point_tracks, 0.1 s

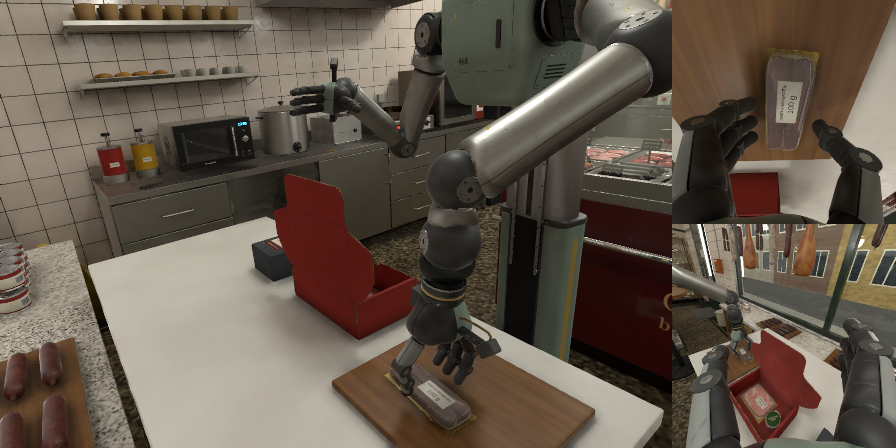R -25 -275 967, -18 41 -89, -98 -14 14, 126, tips 0 -75 145, 23 74 147, 0 74 147, -23 74 147. L 142 231 637, -2 90 43, -86 20 -46, 63, tips 0 43 145, 23 -39 146, 0 -39 146, -23 -39 146. Base. Camera 1354, -8 -94 -33
0: (333.9, 97.1, 1.074)
1: (355.5, 107.6, 0.957)
2: (293.9, 101.4, 0.977)
3: (0.000, -0.075, 0.145)
4: (0.023, 0.074, 0.147)
5: (0.000, 0.074, 0.147)
6: (-0.023, 0.074, 0.147)
10: (438.1, 310.5, 0.585)
11: (406.9, 384.8, 0.618)
12: (448.3, 364.3, 0.656)
13: (0.000, 0.043, 0.145)
14: (0.023, -0.039, 0.146)
15: (0.000, -0.039, 0.146)
16: (-0.023, -0.039, 0.146)
base: (0.000, 0.000, 0.000)

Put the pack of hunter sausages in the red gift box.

0: (333.9, 97.2, 1.075)
1: (355.5, 107.6, 0.958)
2: (293.9, 101.4, 0.977)
10: (437.1, 323.6, 0.586)
11: (407.3, 394.8, 0.624)
12: (447.0, 373.5, 0.660)
13: (0.000, 0.042, 0.145)
14: (0.023, -0.038, 0.146)
15: (0.000, -0.038, 0.146)
16: (-0.023, -0.038, 0.146)
